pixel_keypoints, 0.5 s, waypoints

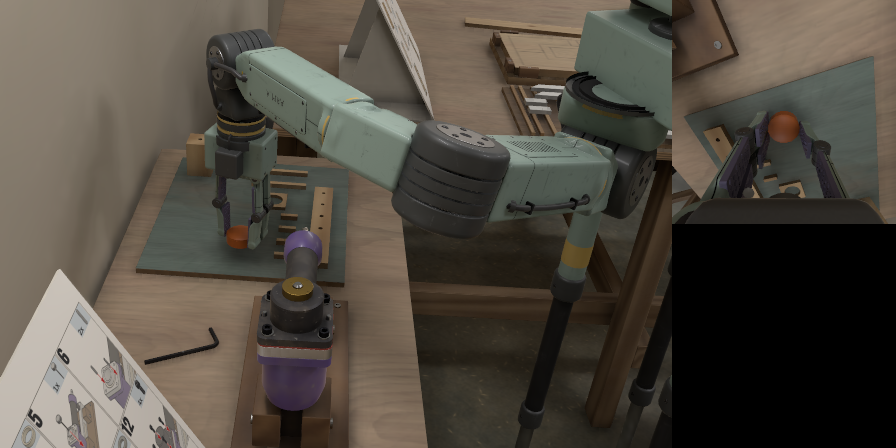R -133 3 1143, -6 85 52, -94 -23 25, 38. Camera 666, 6 -85 -52

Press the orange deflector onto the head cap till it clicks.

R410306418427440423392428422
